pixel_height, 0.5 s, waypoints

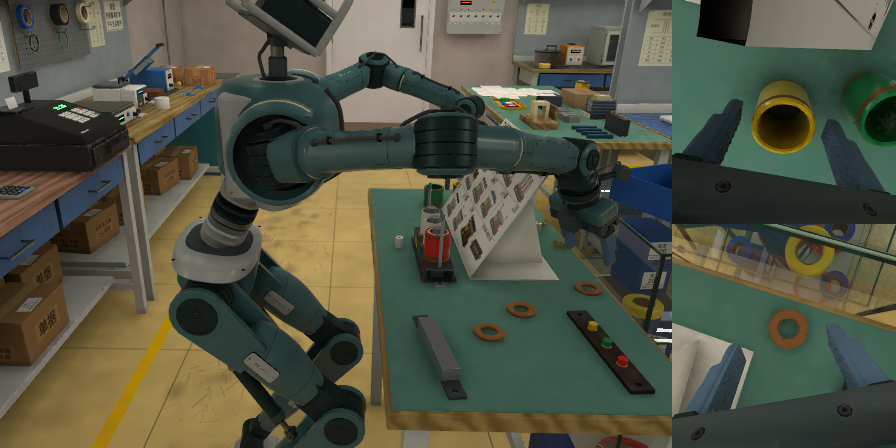R 474 437 960, 36 91 21, 48 1 -88, 74. L 347 477 1468, -1 100 1, -100 -1 3, 72. Base. Camera 525, 0 37 93, 100 0 0

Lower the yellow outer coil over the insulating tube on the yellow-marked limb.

R588249089 L462183051500502500474 B500500500
